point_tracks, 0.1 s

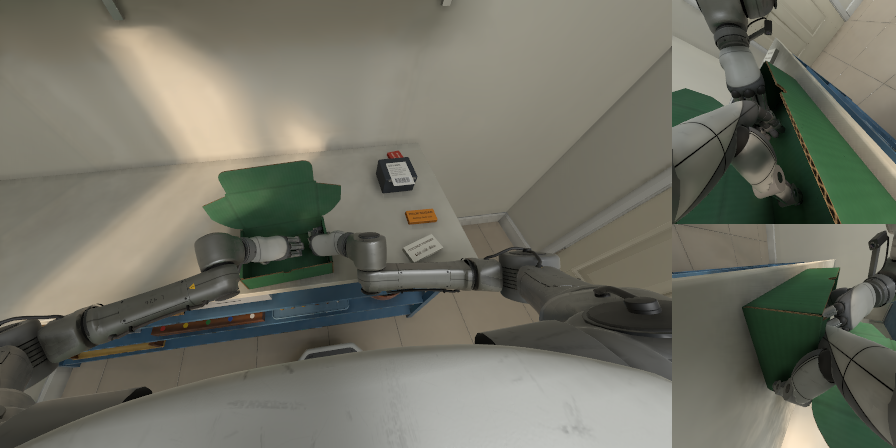R -38 38 754, -8 -31 95, -97 24 0, 5, tips 17 38 133, 24 61 134, 7 59 135, -11 58 131. L -168 98 733, -4 21 98, -97 22 -9, 91, tips 10 3 133, 23 -104 135, 7 -104 135, -11 -105 131. Base. Head -8 56. Camera 1480, 0 -56 -83
0: (324.5, 250.8, 0.640)
1: (327.1, 233.9, 0.754)
2: (319.5, 235.8, 0.754)
3: (0.017, 0.038, 0.133)
4: (0.024, 0.061, 0.134)
5: (0.007, 0.059, 0.135)
6: (-0.011, 0.058, 0.131)
10: (272.8, 250.8, 0.616)
11: (263.3, 258.7, 0.728)
12: (298.5, 250.5, 0.738)
13: (0.010, 0.003, 0.133)
14: (0.023, -0.104, 0.135)
15: (0.007, -0.104, 0.135)
16: (-0.011, -0.105, 0.131)
base: (0.000, 0.000, 0.000)
head: (-0.140, 0.979)

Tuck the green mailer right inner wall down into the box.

0: (323.8, 253.3, 0.651)
1: (327.3, 234.4, 0.762)
2: (321.5, 236.1, 0.763)
3: (0.018, 0.049, 0.130)
4: (0.024, 0.060, 0.133)
5: (0.007, 0.056, 0.133)
10: (273.3, 251.9, 0.625)
11: (263.8, 260.1, 0.737)
12: (298.3, 251.9, 0.748)
13: (0.010, 0.002, 0.134)
14: (0.024, -0.104, 0.135)
16: (-0.011, -0.106, 0.131)
head: (-0.140, 0.976)
